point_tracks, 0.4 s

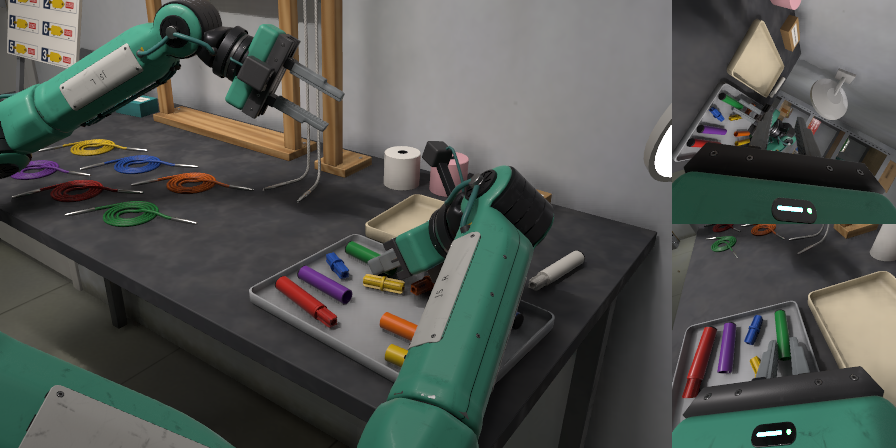R 64 48 831, -53 29 79, 73 -31 61, 18. L -13 -151 849, 86 51 0, 48 -81 -33, 34. Camera 435, -1 -89 -45
0: (448.1, 234.0, 0.736)
1: (374.6, 265.7, 0.819)
2: (395.0, 255.4, 0.842)
10: (245.9, 60.9, 0.849)
11: (335.2, 89.2, 0.840)
12: (315.7, 125.4, 0.858)

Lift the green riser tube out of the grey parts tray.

0: (446.4, 204.6, 0.723)
1: (377.3, 235.0, 0.814)
2: (388.9, 231.0, 0.825)
10: (245.8, 60.9, 0.849)
11: (335.2, 89.2, 0.840)
12: (315.6, 125.3, 0.858)
